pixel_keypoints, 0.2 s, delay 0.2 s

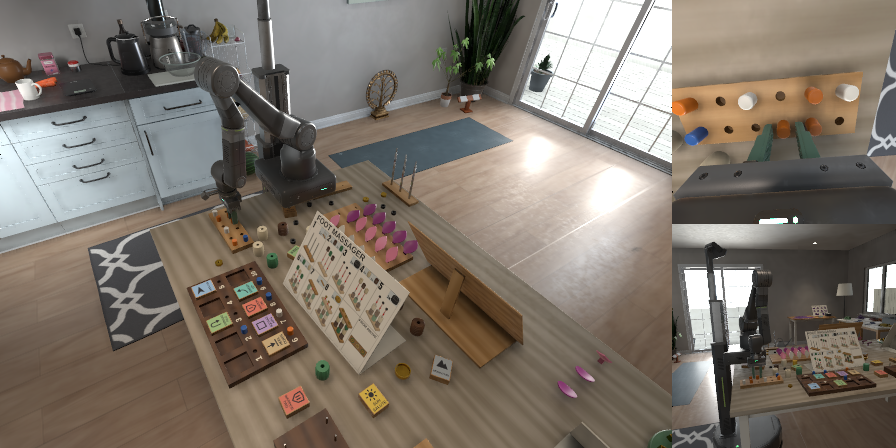R -420 -22 1549, -3 76 65, -56 -55 62, 32. Base. Camera 1042, 3 -76 -65

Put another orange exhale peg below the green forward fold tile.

R392455500398493506395488494 B500500500
